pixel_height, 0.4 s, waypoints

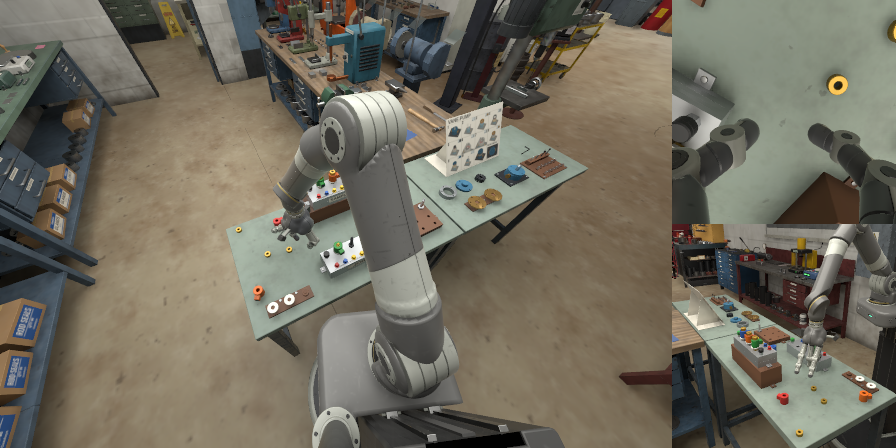R -133 764 479, 2 100 -1, -84 2 54, 44, tips 0 -35 176, 30 125 157, 0 33 178, -30 125 157. Base. Camera 867, 0 81 59, 100 0 0

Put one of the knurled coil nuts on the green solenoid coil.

R288240083500426500499t500500500m500500500r500500500 B500500500
